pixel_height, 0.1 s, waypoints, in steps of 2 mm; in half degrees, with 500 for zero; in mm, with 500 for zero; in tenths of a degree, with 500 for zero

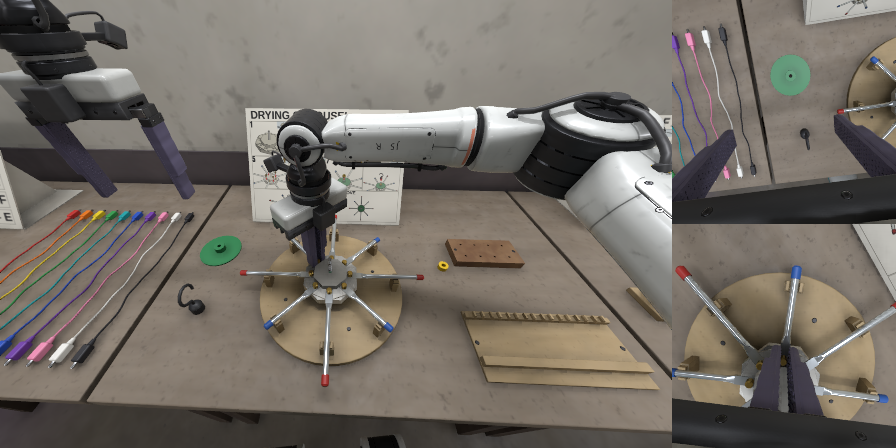R -43 381 301, 0 100 0, 74 0 68, 9. L -321 215 316, 0 100 0, 100 0 -4, 128. Base. Camera 1223, 0 68 73, 100 0 0

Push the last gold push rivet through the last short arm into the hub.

R316259417500500500491 L145188504 B500500499
